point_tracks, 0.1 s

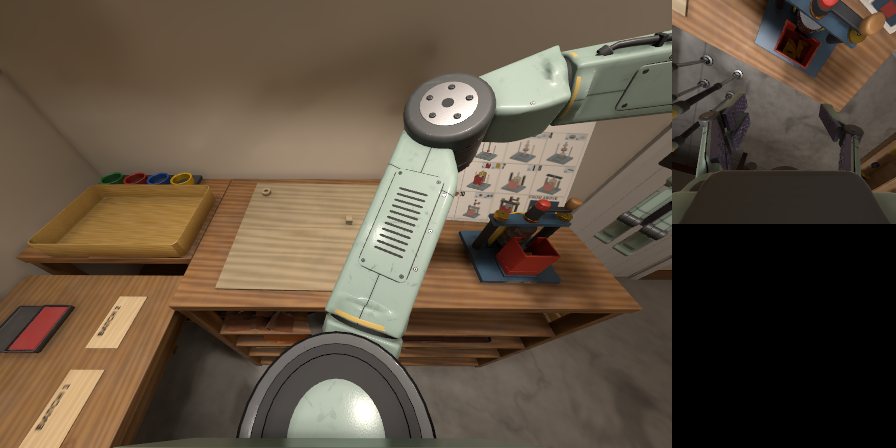R 480 9 363, 0 66 75, 89 -34 30, 90. Base. Head 0 49. Camera 1335, 0 -66 -75
0: (728.9, 165.1, 0.273)
1: (614.3, 241.1, 0.346)
2: (647.2, 217.2, 0.379)
base: (0.000, 0.000, 0.000)
head: (0.002, 0.848)

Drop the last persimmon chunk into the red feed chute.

done
